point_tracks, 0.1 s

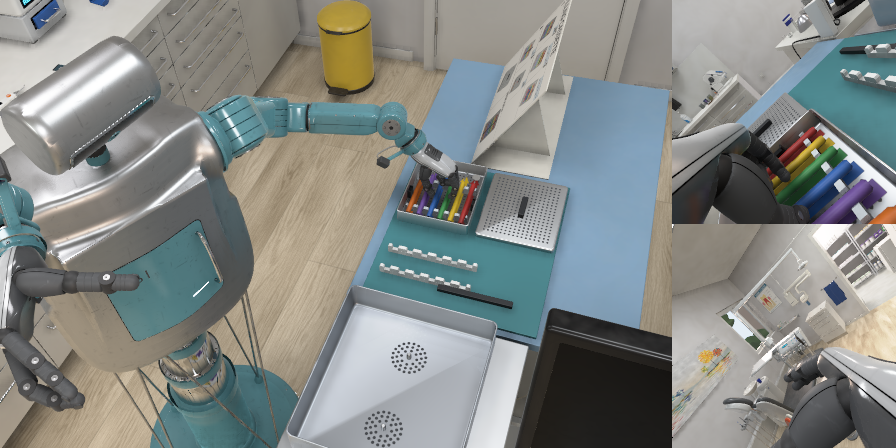R -222 104 640, 95 24 -18, -30 80 -52, 96, tips 15 -12 123, 21 106 124, 4 106 125. L 250 -73 1626, 17 67 72, -92 -15 37, 18, tips 15 -24 124, 15 -70 125, 6 -44 75. Base. Camera 1233, -9 -66 -75
0: (-13.4, 300.8, 0.662)
1: (125.7, 281.7, 0.670)
2: (65.8, 391.6, 0.609)
3: (0.015, -0.012, 0.123)
4: (0.021, 0.106, 0.124)
5: (0.004, 0.106, 0.125)
10: (437.0, 154.6, 1.539)
11: (432.5, 191.1, 1.633)
12: (448.3, 193.3, 1.619)
13: (0.015, -0.024, 0.124)
14: (0.015, -0.070, 0.125)
15: (0.006, -0.044, 0.075)
base: (0.000, 0.000, 0.000)

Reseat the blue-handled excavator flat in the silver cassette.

10: (437.1, 156.0, 1.543)
11: (432.6, 192.3, 1.636)
12: (448.5, 194.6, 1.622)
13: (0.015, -0.023, 0.124)
